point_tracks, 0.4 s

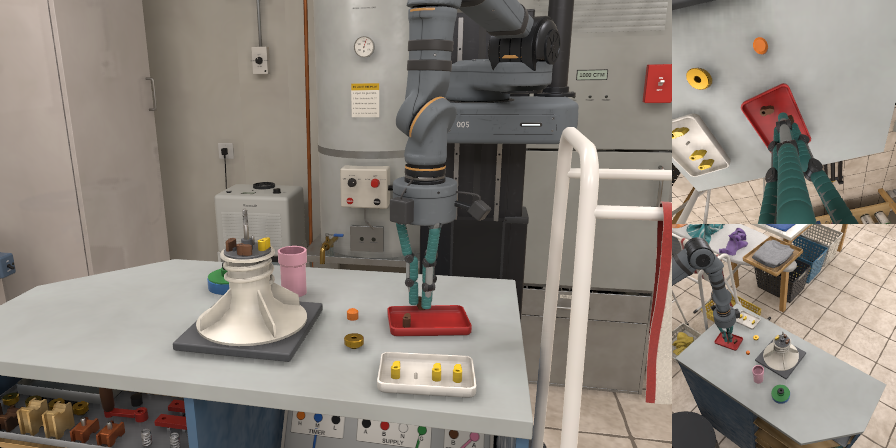R 144 122 985, 2 96 28, -30 -26 92, 13. Camera 436, -2 -96 -28
0: (423.0, 227.5, 0.952)
1: (426.0, 300.4, 0.969)
2: (417.4, 293.0, 1.000)

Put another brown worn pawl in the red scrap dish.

0: (423.3, 231.3, 0.954)
1: (425.7, 303.6, 0.973)
2: (418.3, 297.0, 1.000)
